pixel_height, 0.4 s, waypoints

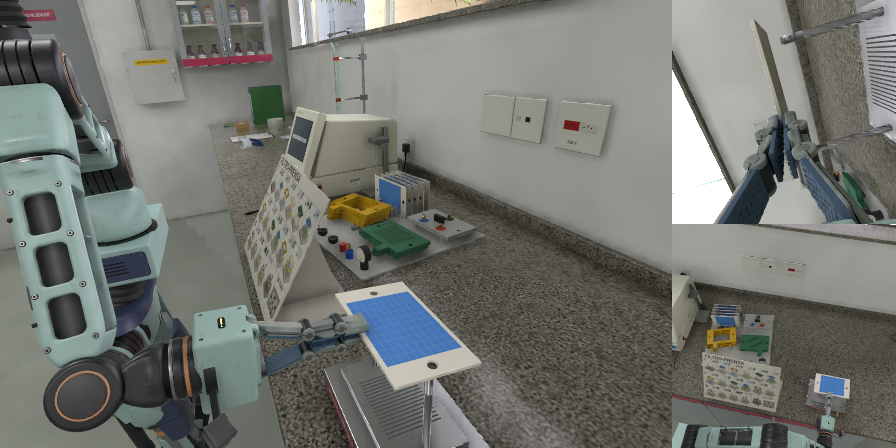R -1 310 367, 94 9 34, -8 100 -3, 2. Base. Camera 498, -3 41 91, 100 7 0

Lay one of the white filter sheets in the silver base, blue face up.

R351364125500501501498 B500500500
